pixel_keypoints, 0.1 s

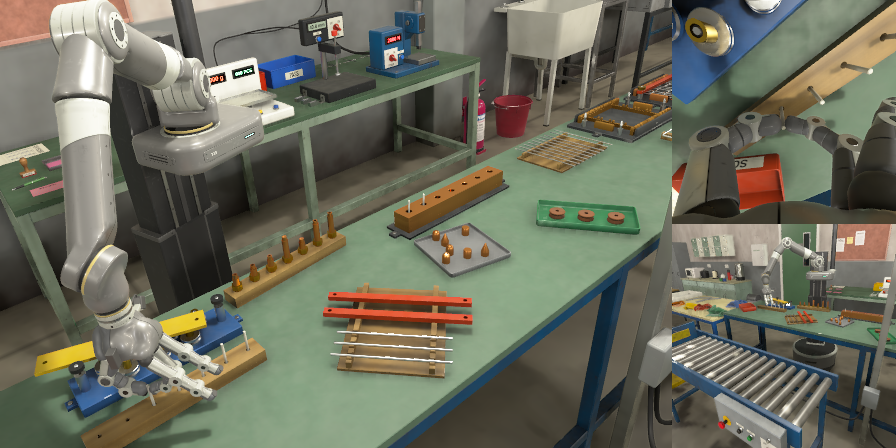R -342 308 1007, 15 86 49, 99 -12 -8, 2, tips 0 -15 158, 30 121 160, 0 11 160, -30 121 160. Base. Camera 801, -9 -86 -50

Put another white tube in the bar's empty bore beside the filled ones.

R293675500310748500320746500t500505496i500494504m500491494r500494505 B500500500
